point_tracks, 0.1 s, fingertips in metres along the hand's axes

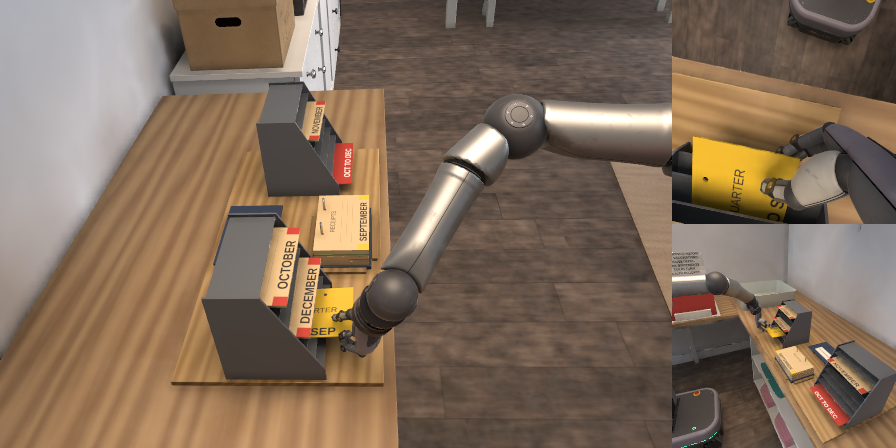R 8 168 936, -64 -4 77, 36 87 34, 12, tips 13 27 105, 20 52 106, 5 52 106, -8 34 55. Base. Camera 1561, -6 -77 -64
0: (391.2, 337.3, 0.844)
1: (336.2, 315.7, 0.930)
2: (343.1, 331.2, 0.941)
3 thumb: (0.013, 0.027, 0.105)
4 index: (0.020, 0.052, 0.106)
5 middle: (0.005, 0.052, 0.106)
6 ring: (-0.008, 0.034, 0.055)
base: (0.000, 0.000, 0.000)

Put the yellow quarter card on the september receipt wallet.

0: (391.3, 337.4, 0.844)
1: (337.5, 318.6, 0.932)
2: (341.9, 328.4, 0.939)
3 thumb: (0.015, 0.042, 0.101)
6 ring: (-0.008, 0.034, 0.056)
